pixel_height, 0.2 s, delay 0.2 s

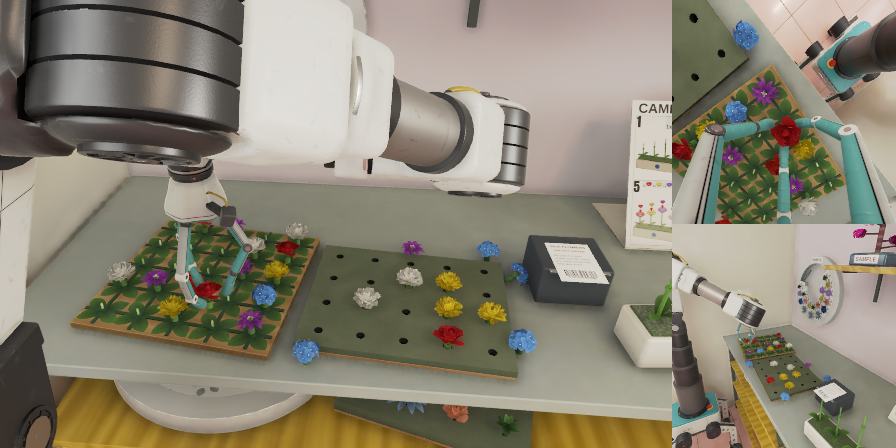R -192 518 649, 0 100 0, -97 0 -24, 33, tips 0 -23 199, 20 12 199, -20 11 199. Base. Camera 604, 0 52 86, 100 -1 0

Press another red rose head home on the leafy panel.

R211307054500500500499t500500500i500500500m499500500 B500500500
